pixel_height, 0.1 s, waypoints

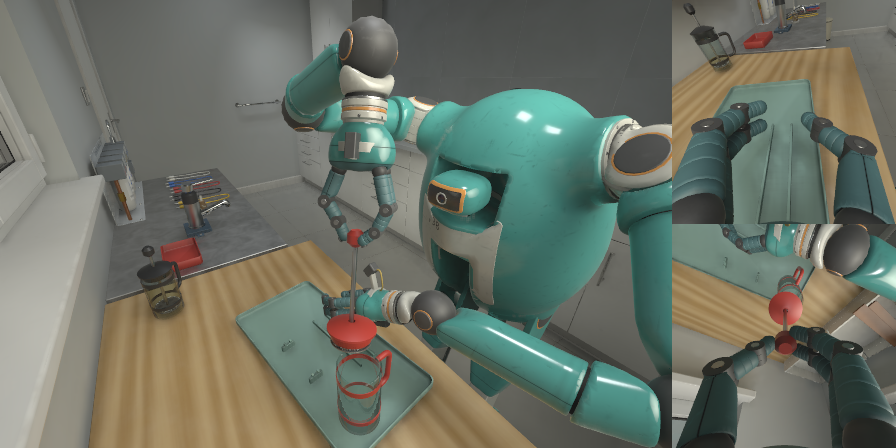R 20 208 383, -9 96 -25, 92 -1 -38, 14, tips 0 -17 145, 12 14 146, -12 16 146. L -13 459 539, -69 38 62, 71 20 67, 38, tips 0 28 145, 12 -27 147, -12 -27 146. Base. Camera 546, -2 45 89, 100 4 0

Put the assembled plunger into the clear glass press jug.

R361248329499500500486t500521490i500487495m500480491 L337298087500499500499t500500500i500500500m500500501 B500500500
